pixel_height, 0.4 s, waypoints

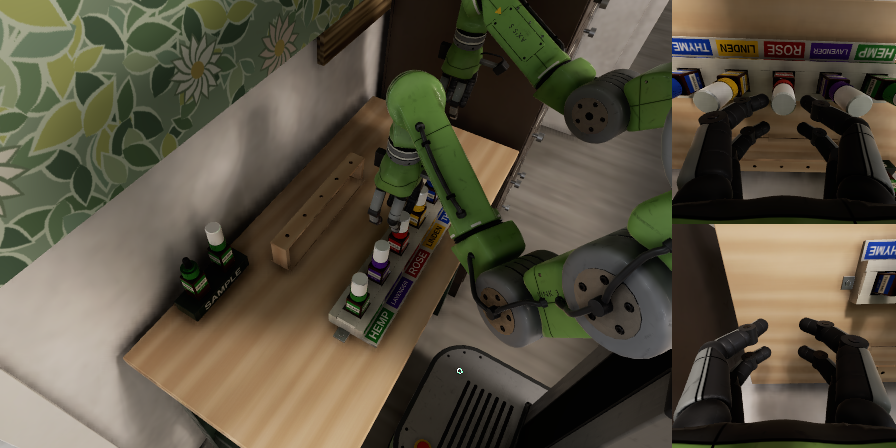R 272 624 846, 0 100 0, -52 0 -85, 34, tips 19 -25 147, 18 25 147, -18 25 146, -18 -25 146. L 119 643 541, 0 100 0, -52 0 -85, 34, tips 18 25 147, 18 -25 147, -18 -25 147, -18 25 147. Base. Camera 763, 1 78 62, 100 -2 0

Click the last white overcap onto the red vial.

R451104138500500500501t500500500i500500500m500500500r500500500 L393212120500500500487t500491498i500509498m500509498r500491498
